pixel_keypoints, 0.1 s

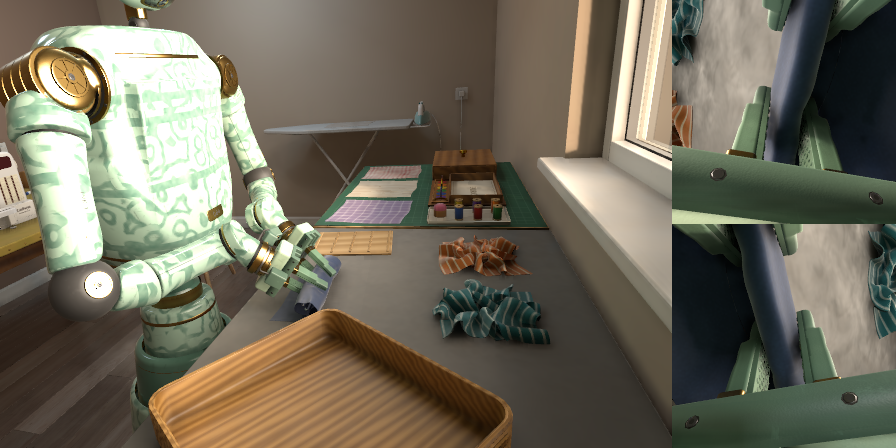R -38 139 920, 85 49 21, 53 -73 -43, 22. L -22 118 979, 71 66 -24, -54 73 43, 22. Base. Camera 454, -8 -94 -33

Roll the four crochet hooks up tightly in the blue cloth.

R436552492477605498487590501 L458518495487585499495571502 B500500500
